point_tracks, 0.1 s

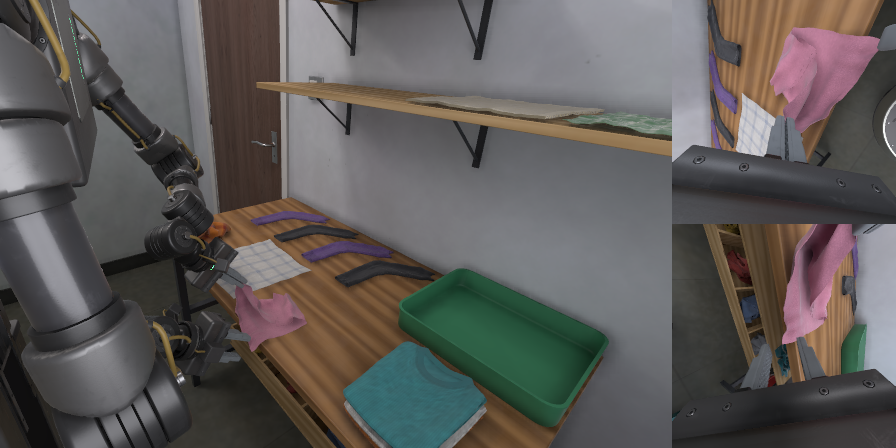R -209 265 765, 51 35 78, 46 -88 9, 36. L -232 138 858, 46 51 73, -58 79 -18, 2. Base. Camera 585, 5 -91 -41
0: (191.8, 340.9, 0.671)
1: (231.6, 357.7, 0.762)
2: (244.2, 334.0, 0.767)
10: (202.6, 258.6, 0.771)
11: (236.3, 283.9, 0.856)
12: (241.9, 276.6, 0.860)
base: (0.000, 0.000, 0.000)

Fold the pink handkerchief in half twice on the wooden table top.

0: (191.9, 344.1, 0.674)
1: (231.4, 360.5, 0.766)
2: (244.0, 336.9, 0.771)
10: (202.6, 258.6, 0.771)
11: (236.5, 283.7, 0.856)
12: (241.7, 276.9, 0.860)
